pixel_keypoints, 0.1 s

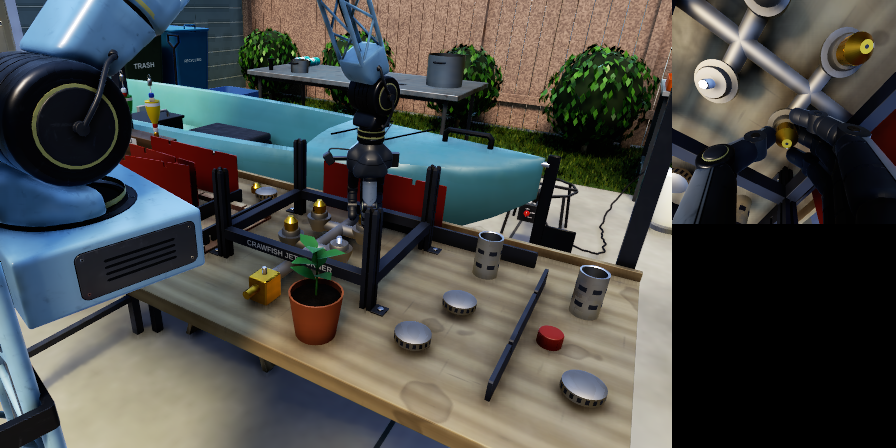R 69 -22 1118, -3 90 43, -2 -44 90, 23, tips 0 -21 175, 30 15 176, 0 26 179, -30 15 176. Base. Camera 544, 3 -91 -42

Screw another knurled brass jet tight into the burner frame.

R530412502524488508530481494t500510496i500500500m500486496r500500500 B500500500
